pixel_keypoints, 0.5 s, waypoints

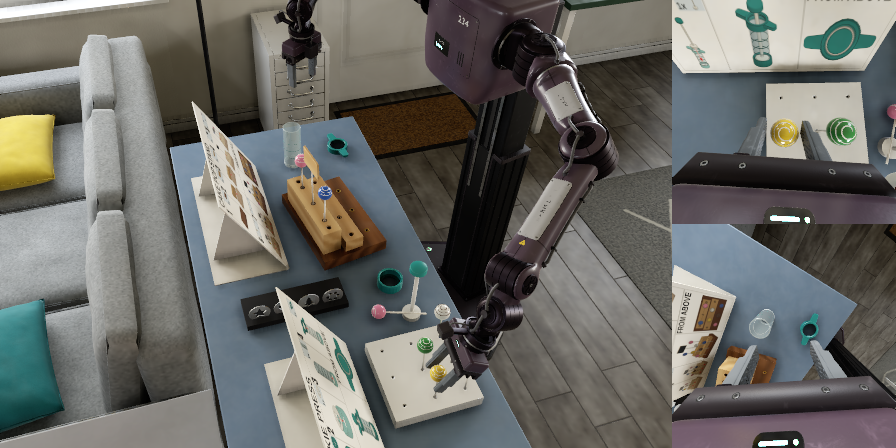R -93 -411 1777, -2 70 72, 64 -54 54, 70. L 205 308 1300, -47 69 55, -19 -69 70, 46. Base. Camera 1257, 2 -70 -71

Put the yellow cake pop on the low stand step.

R465221500 L632672500594706499603743502 B500500500
